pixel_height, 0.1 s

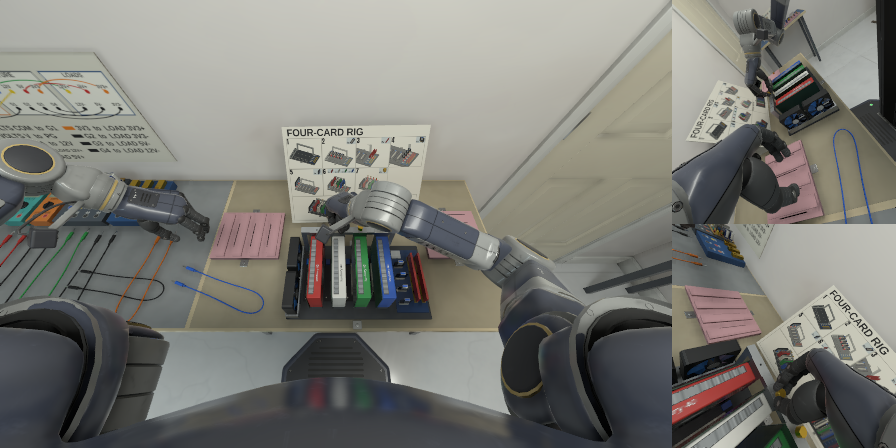R 7 495 308, -1 100 1, -52 -1 86, 5, tips 14 37 124, 24 55 125, 6 58 125, -10 43 55, -22 42 51. L -332 438 249, 0 100 0, -98 0 -18, 39, tips 15 -20 124, 23 -73 125, 7 -74 125, -10 -40 66, -21 -39 59. Base. Head 0 57. Camera 645, 0 84 54, 100 0 0

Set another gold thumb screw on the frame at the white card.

R338226150500500500495t502510497i499496499m499494498r500499501l500500500 L187235208500500500499t500500500m500500500r500500500l501499500 B500500500 E499500
